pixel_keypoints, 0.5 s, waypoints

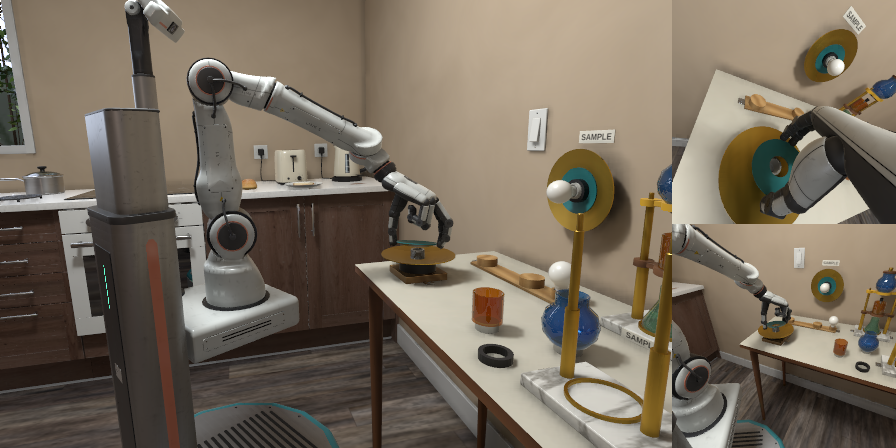R 222 43 1127, 4 98 19, 96 1 -28, 106, tips 21 2 177, 34 129 178, 9 129 178, -14 60 81, -31 58 74. Base. Camera 366, -3 -98 -19

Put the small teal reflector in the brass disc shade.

R580457501560521499601522503t500505500i500499500m500496500r500500500l500500500 B500500500
